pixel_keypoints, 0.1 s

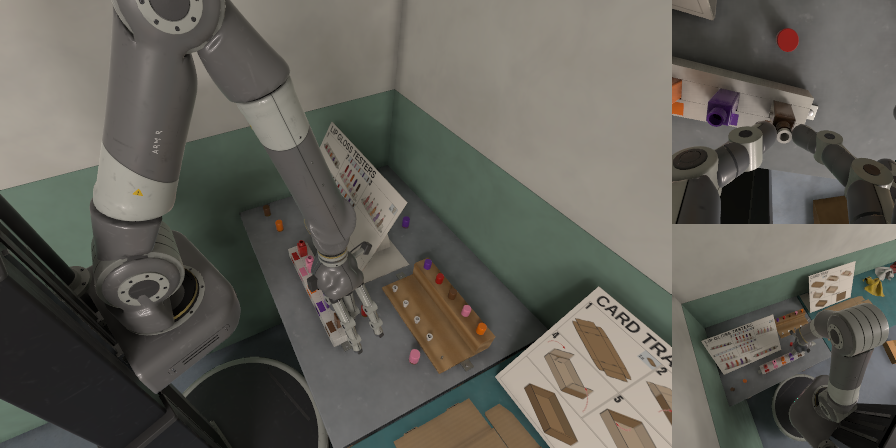R 7 198 827, 7 75 66, 61 49 -63, 13, tips 0 -19 176, 30 102 172, 0 17 178, -30 102 173. Base. Camera 831, -3 -70 -72

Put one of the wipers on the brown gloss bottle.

R498572493497614497507631490t500494500i500505497m500505500r500505497 B500500500
